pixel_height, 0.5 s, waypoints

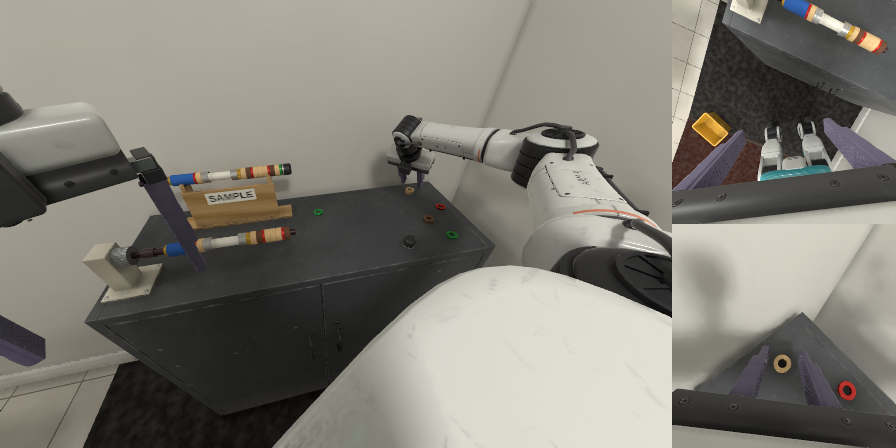R 268 412 714, 33 82 47, 82 0 -58, 48. L -214 207 129, 0 100 0, 72 0 70, 128. Head -44 40. Camera 456, 0 65 76, 100 0 0

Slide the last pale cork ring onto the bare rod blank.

R409187018500500500500 L124295249 E500500
